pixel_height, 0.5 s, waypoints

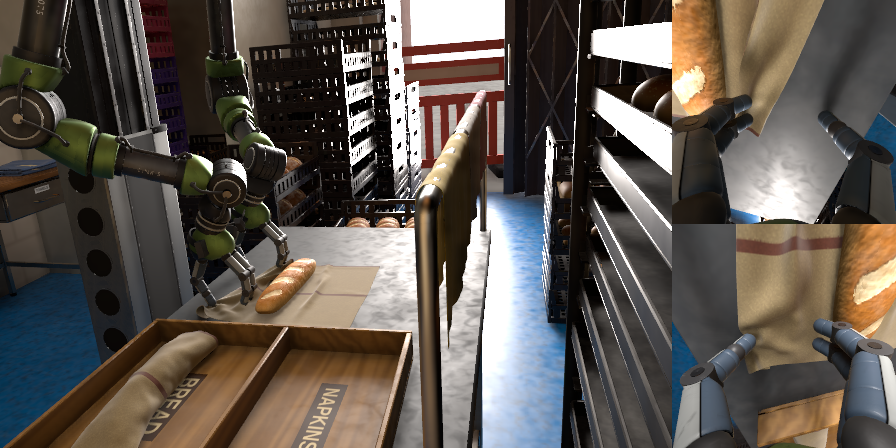R -250 446 1034, 16 99 -5, 94 -17 -28, 63, tips 0 -40 145, 12 40 147, -12 39 147. L -202 445 1223, 16 99 -5, -95 17 27, 73, tips 0 47 145, 12 -42 146, -12 -42 147. Base. Camera 470, -2 29 96, 100 8 0

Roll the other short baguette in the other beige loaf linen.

R227297022500500499504t500496500i500501500m500500500 L262261024500500500497t500497500i500499500m500500500 B500500500
